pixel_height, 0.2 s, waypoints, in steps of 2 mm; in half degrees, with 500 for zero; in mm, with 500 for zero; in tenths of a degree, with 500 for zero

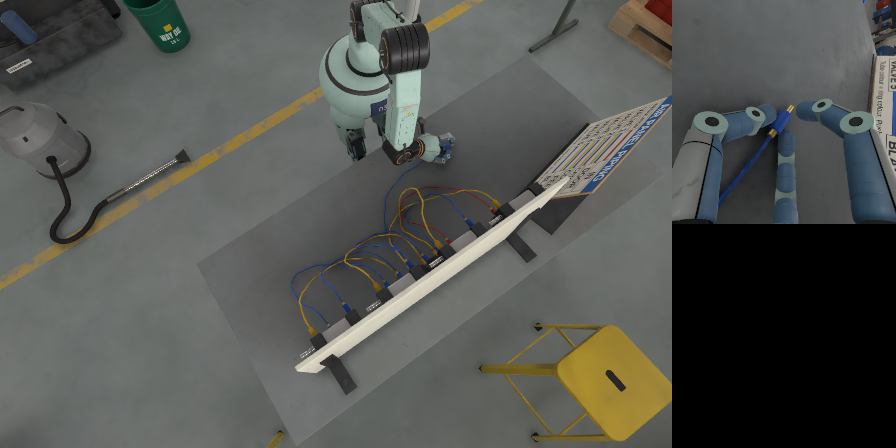R 284 1215 754, 73 57 38, 65 -40 -65, 24, tips 0 -17 145, 19 11 147, -16 13 145. Base. Camera 2083, -8 93 36, 100 8 0

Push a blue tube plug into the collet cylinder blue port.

R445147429500500500482t500507502i491494500m507493501 B500500500
